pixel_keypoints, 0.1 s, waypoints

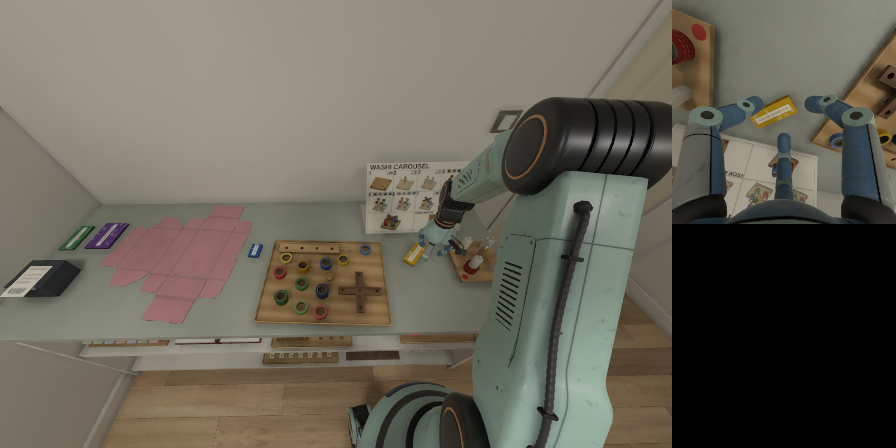R 320 96 769, 1 68 74, -99 -11 11, 54, tips 0 -35 146, 30 18 147, -30 18 147. Base. Head -8 48. Camera 766, 0 -67 -74

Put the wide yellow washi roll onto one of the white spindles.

R569509515571544515551541513t500500500i500500500m500500500 B500500500 E504500
